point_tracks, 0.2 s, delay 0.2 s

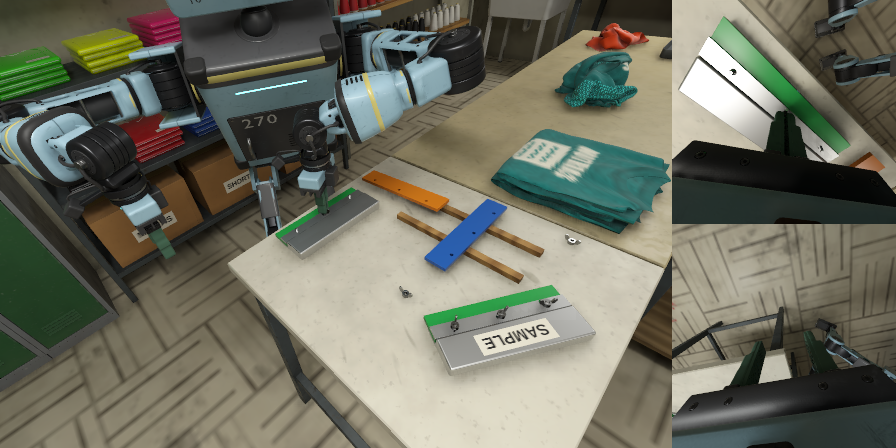R -345 39 677, 11 74 66, -68 -43 59, 55. L -32 -41 836, 10 74 66, 31 -66 69, 2. Base. Camera 566, -11 -74 -67
0: (130.1, 194.4, 0.597)
1: (168.0, 251.9, 0.655)
2: (153.7, 234.3, 0.699)
10: (315.2, 164.0, 0.757)
11: (323.6, 203.2, 0.844)
12: (320.6, 208.9, 0.828)
base: (0.000, 0.000, 0.000)

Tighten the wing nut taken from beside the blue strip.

0: (129.9, 195.2, 0.597)
1: (167.9, 252.6, 0.654)
2: (153.6, 235.0, 0.698)
10: (316.0, 168.3, 0.764)
11: (326.5, 208.2, 0.846)
12: (318.9, 210.8, 0.841)
